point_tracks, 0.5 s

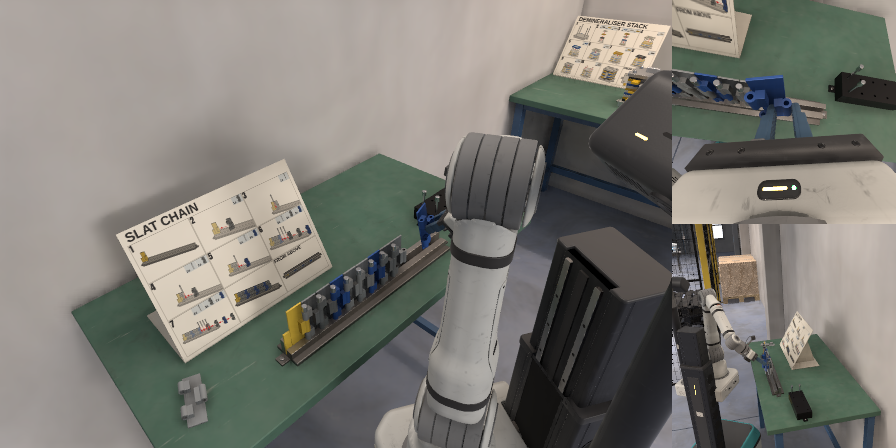R 223 1 1045, -44 28 85, 58 -63 51, 22. Base. Camera 782, -6 -81 -58
0: (469.2, 206.8, 0.943)
1: (428.5, 229.2, 1.034)
2: (437.1, 217.6, 1.056)
base: (0.000, 0.000, 0.000)

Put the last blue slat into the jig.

0: (463.7, 225.7, 0.995)
1: (425.9, 238.0, 1.093)
2: (431.2, 234.2, 1.103)
